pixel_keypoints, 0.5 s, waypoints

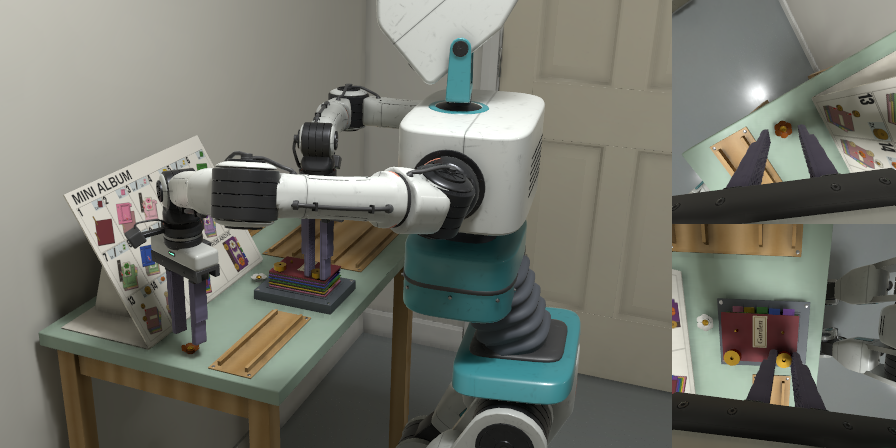R -36 89 1625, -1 93 36, 87 19 -46, 23. L -252 183 1459, -1 93 37, -71 -26 65, 46. Base. Camera 728, 0 -93 -36

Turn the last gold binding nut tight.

R481480499480562503480573496 B499500500
